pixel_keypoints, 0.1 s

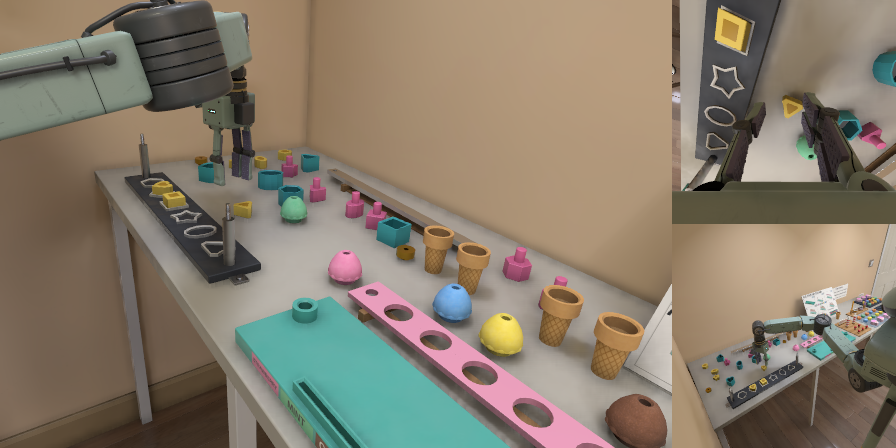R -201 -99 890, -7 91 40, 53 -31 79, 47. Base. Camera 370, 6 -91 -41

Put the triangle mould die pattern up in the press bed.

R406345512397445511418430513
